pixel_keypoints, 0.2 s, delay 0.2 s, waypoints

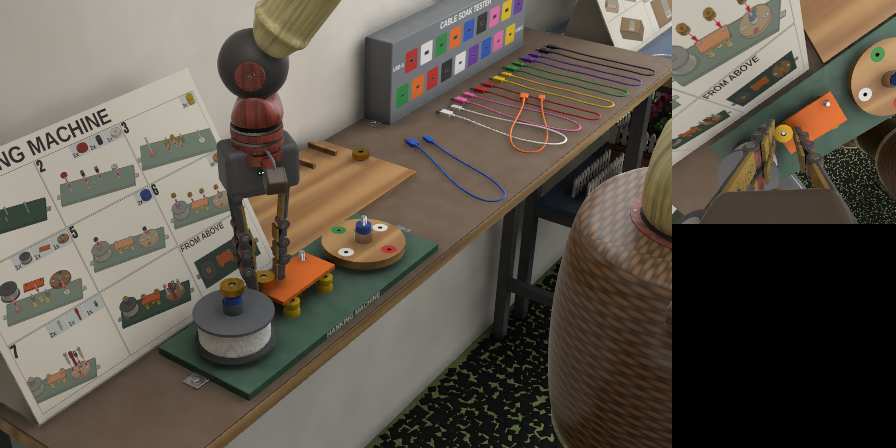R -94 55 1272, 1 86 50, 93 -18 31, 27. Base. Camera 761, 0 -86 -51

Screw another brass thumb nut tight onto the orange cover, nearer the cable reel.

R423439501420559509434564493 B500500500
